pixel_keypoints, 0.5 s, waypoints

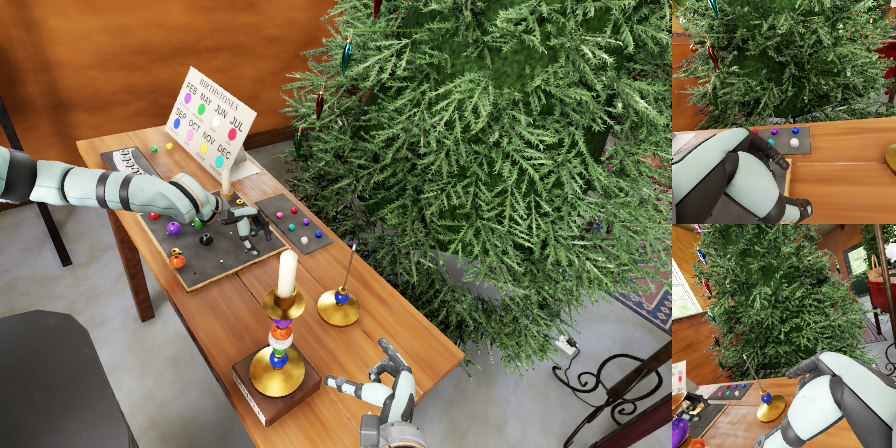R 32 190 530, -64 -25 73, 76 -33 56, 61, tips 13 -11 103, 13 89 104, 5 36 63. L -160 41 832, 40 82 42, -38 56 -74, 25, tips 13 -12 104, 13 -62 105, 5 -36 62. Base. Camera 662, 15 -75 -64

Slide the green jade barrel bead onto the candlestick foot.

R593781501501725504541682499t500500500i501500500m500500500 L320424582353491587360477580t500498500i500498500m499500500 B500500500
